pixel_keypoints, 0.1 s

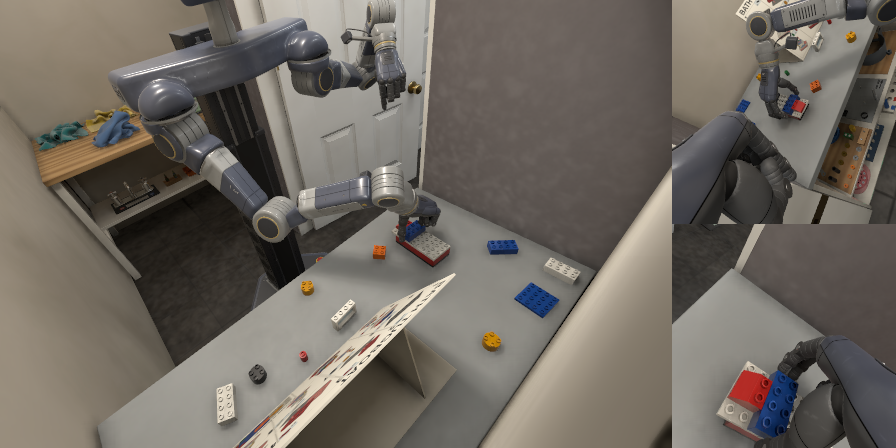R 208 12 841, 11 72 68, 78 -49 39, 72, tips 15 0 124, 24 87 126, 7 87 125, -10 41 58, -22 41 53. L 142 -345 923, 13 73 67, -7 -67 74, 0, tips 21 -44 80, 17 -48 125, 6 -43 75, -10 -41 66, -23 -38 59. Base. Camera 651, -13 -73 -67

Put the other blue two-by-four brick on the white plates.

R580452500t500502500i500503500m500503500r500499506l501499505 L546255500t501499500i500500500m500500500r500500500l500500500 B500500500
